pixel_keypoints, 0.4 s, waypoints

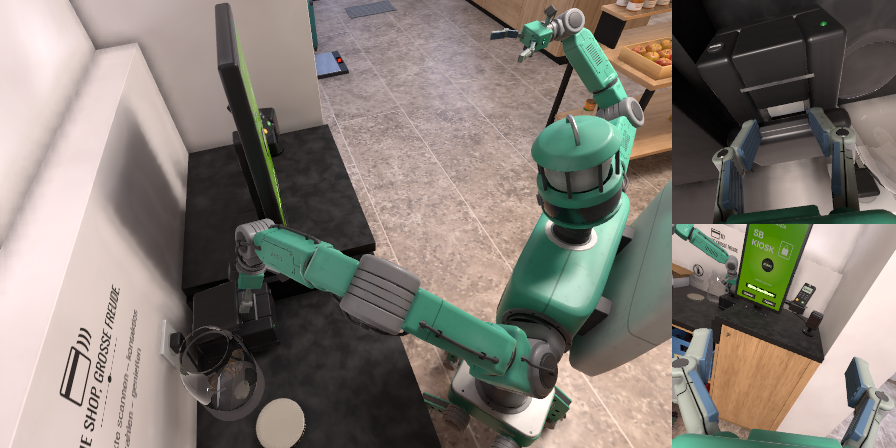R 500 -525 1149, -92 37 -13, -37 -74 55, 116. L -230 186 965, -29 72 63, 23 69 -68, 50. Base. Camera 965, -9 -67 -73

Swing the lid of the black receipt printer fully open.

R700217500 L397548456389613460388582456 B500500500
